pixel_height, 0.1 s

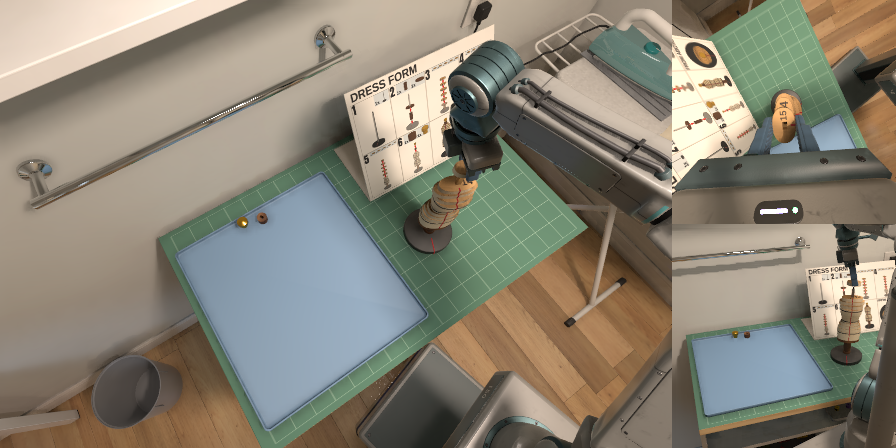R 243 571 352, 24 97 4, 17 0 -99, 31. Camera 893, 1 92 38, 100 -1 0

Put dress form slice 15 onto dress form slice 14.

R466167314500500500490
